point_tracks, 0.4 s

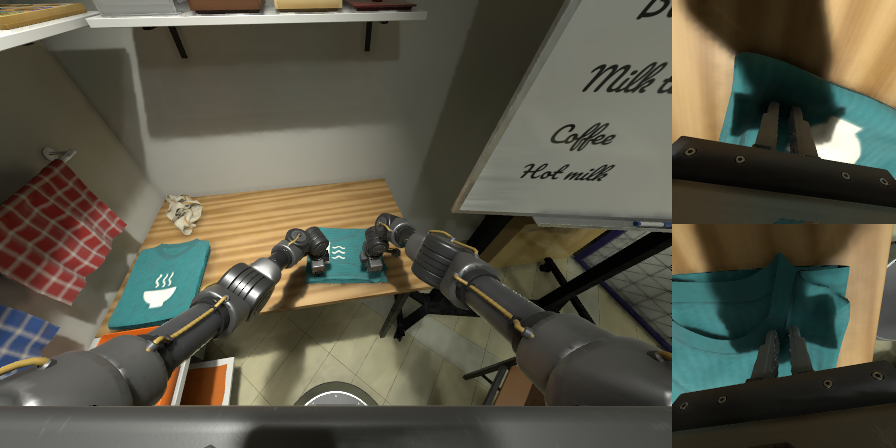R 134 179 918, -1 60 80, 17 79 -59, 14. L -73 181 915, -2 60 80, -17 -79 59, 14. Base. Head 0 49. Camera 829, 0 -66 -75
0: (372.0, 252.0, 0.822)
1: (366.7, 263.0, 0.928)
2: (368.8, 270.4, 0.908)
10: (315.6, 252.7, 0.820)
11: (316.6, 263.6, 0.925)
12: (317.6, 271.2, 0.905)
base: (0.000, 0.000, 0.000)
head: (0.000, 0.852)

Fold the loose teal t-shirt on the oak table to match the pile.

0: (371.4, 253.1, 0.821)
1: (366.2, 264.1, 0.927)
2: (368.4, 271.5, 0.907)
10: (314.7, 254.5, 0.817)
11: (316.0, 265.3, 0.923)
12: (317.0, 272.8, 0.903)
